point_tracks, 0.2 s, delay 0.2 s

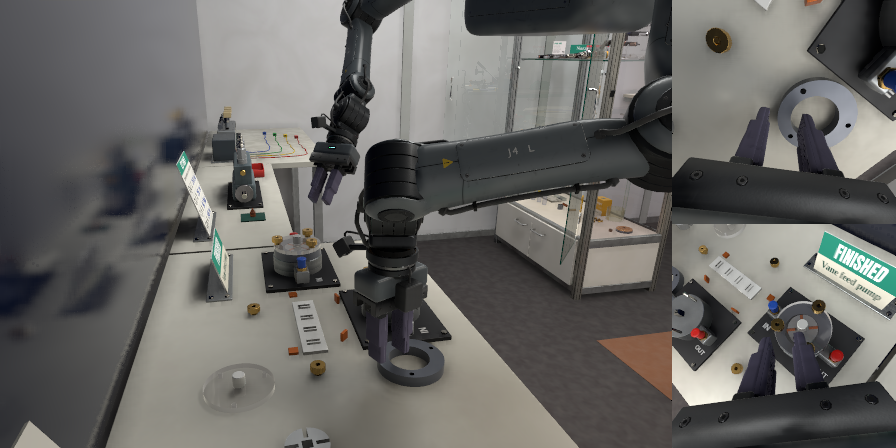R -33 -59 1066, -32 90 -31, -87 -15 47, 23. L 76 175 713, 1 95 32, 81 -19 55, 33. Base. Camera 1299, -1 -95 -33
0: (337.5, 148.1, 1.104)
1: (328.3, 196.9, 1.056)
2: (311.1, 194.4, 1.077)
10: (390.5, 268.7, 0.675)
11: (401.7, 339.4, 0.728)
12: (373.6, 351.7, 0.699)
base: (0.000, 0.000, 0.000)

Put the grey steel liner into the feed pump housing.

0: (337.2, 148.3, 1.105)
1: (328.0, 197.0, 1.058)
2: (310.8, 194.5, 1.078)
10: (391.3, 270.0, 0.675)
11: (402.4, 340.5, 0.729)
12: (374.4, 352.8, 0.700)
